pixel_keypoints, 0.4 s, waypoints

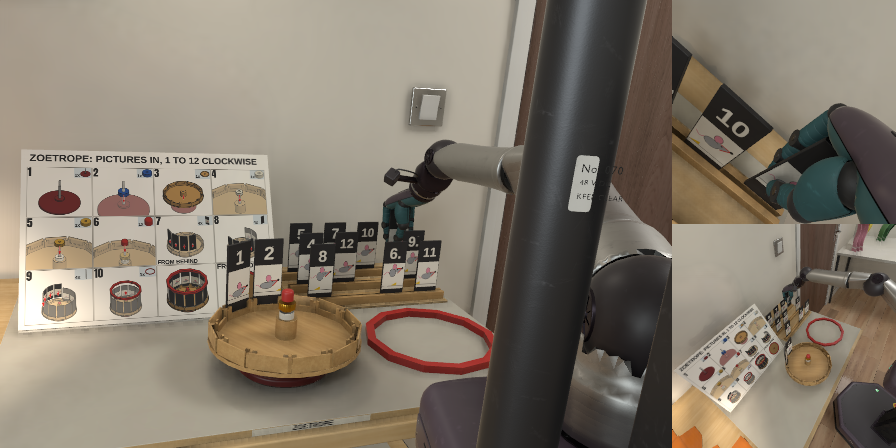R 127 38 1314, -9 95 30, -47 -30 83, 0, tips 15 39 124, 22 55 126, 4 53 125, -13 50 122, -27 49 109. Base. Camera 460, 8 -96 -26

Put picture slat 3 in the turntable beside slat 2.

R562377459558464456551459462t500509497i499494498m500498499r500499499l500500500
